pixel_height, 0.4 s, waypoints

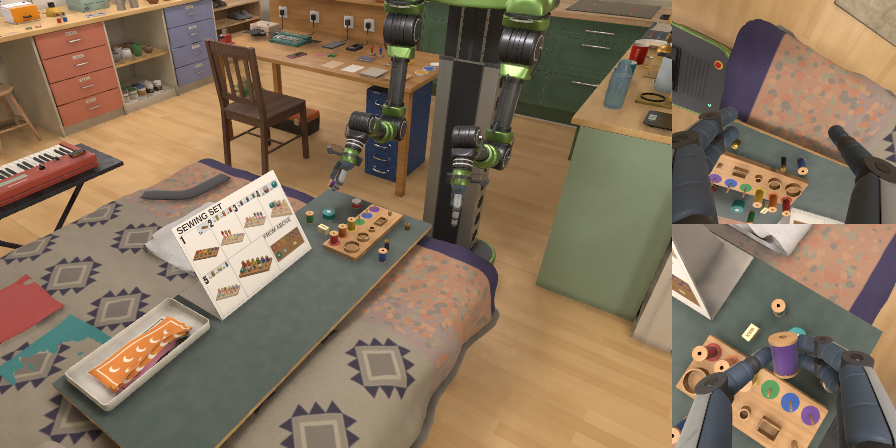R -13 884 1549, -43 90 2, -2 -3 100, 24, tips 0 -20 145, 12 21 146, -12 21 147. L 372 865 1332, -1 100 -1, -25 -1 -97, 100, tips 0 59 146, 12 -58 146, -12 -58 146. Base. Camera 1042, -1 56 83, 100 1 0

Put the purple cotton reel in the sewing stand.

R343182152492448515485t500512496i500488496m500487496 L455211177500500500501t500500500i500500501m500500501 B500500500
